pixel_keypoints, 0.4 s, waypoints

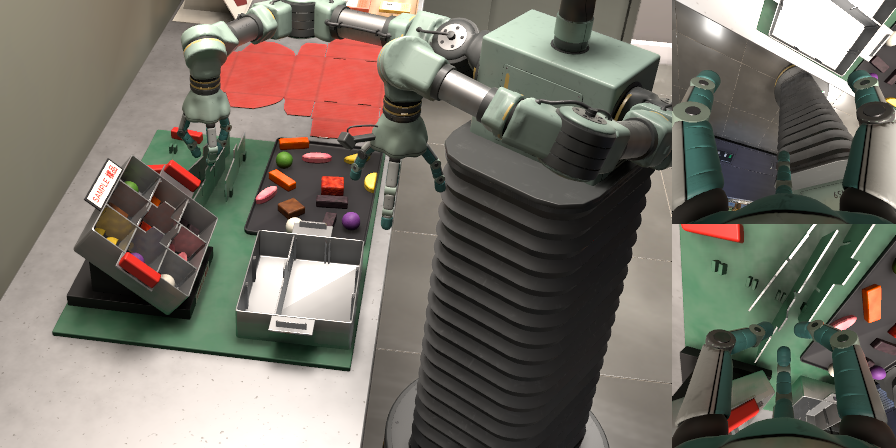R -262 -145 2097, -4 81 59, 98 16 -15, 28, tips 0 -22 147, 19 11 146, -20 11 147. L 96 -52 1683, -4 81 59, -76 -41 51, 142, tips 0 82 147, 71 -41 147, -71 -41 147. Base. Camera 1259, 4 -81 -59

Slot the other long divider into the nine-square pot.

R371349515360421514385426514t500500500i501500499m500500499 L562358500519423500596482500 B500500500
